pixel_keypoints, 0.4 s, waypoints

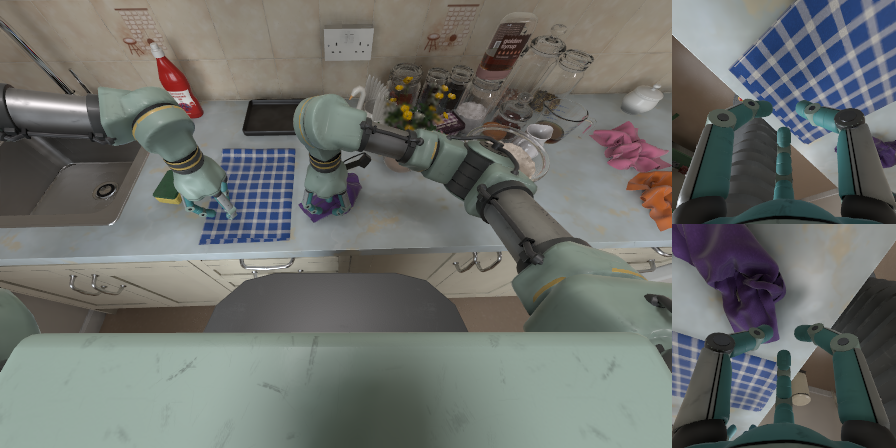R -20 -44 601, 0 50 87, -9 86 -50, 29, tips 0 -23 147, 19 11 146, -20 11 146. L -267 -37 578, 0 50 87, 10 -86 49, 32, tips 0 24 147, 20 -12 146, -21 -12 146. Base. Head 0 60. Camera 1483, 0 -50 -87

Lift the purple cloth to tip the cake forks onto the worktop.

R470428537478461533473488529t500500500i500500500m500500500 L355422502384459505376490499t500501500i500500500m500500500 B500500500
